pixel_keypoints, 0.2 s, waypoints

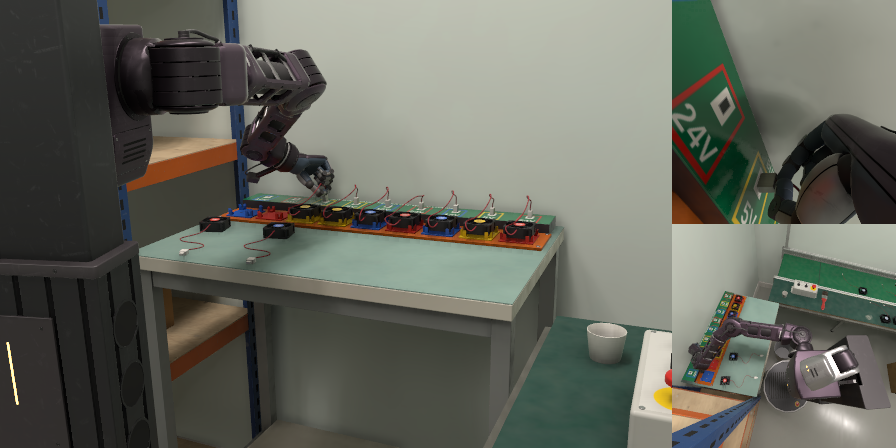R -16 -63 1593, 62 78 2, 47 -39 79, 0, tips 14 35 89, 16 42 89, 6 37 54, -8 34 49, -18 33 44. Base. Camera 379, -3 -97 -25

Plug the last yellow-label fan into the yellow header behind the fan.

R458395501489461500494456500t502509495i502489495m500501499r500501499l500501499 B500500500
